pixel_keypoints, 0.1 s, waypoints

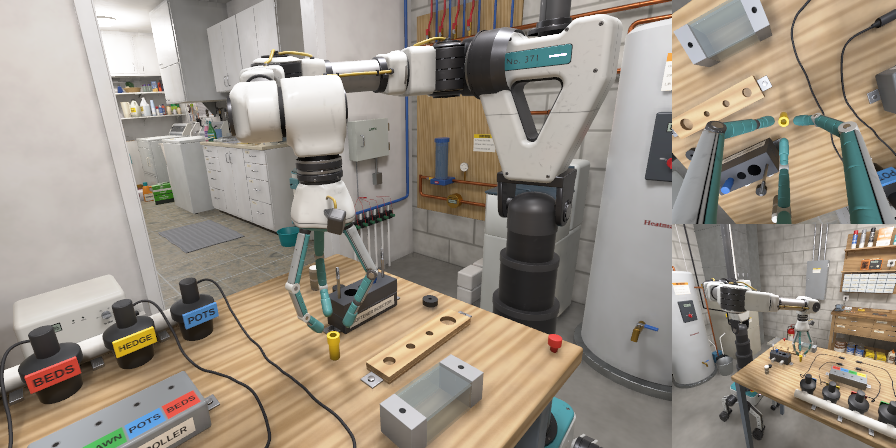R -7 136 548, 7 95 30, -96 -2 29, 34, tips 0 -23 200, 21 11 200, -20 12 199. Base. Camera 365, -7 -95 -30

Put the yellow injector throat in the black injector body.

R488531505511647506479642503t500503499i497499499m502499499 B500499500
